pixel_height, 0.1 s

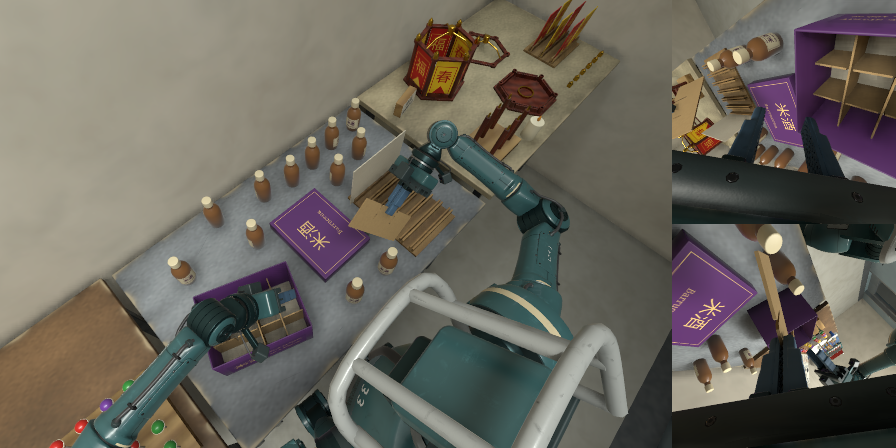R 162 753 446, -50 65 -57, 45 -37 -81, 2. L -87 778 231, 45 78 44, -85 53 -6, 40. Base. Camera 1008, 4 88 47, 100 -4 0

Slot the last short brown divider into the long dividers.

R377209269485508509498 L280292239514505489500 B500500500
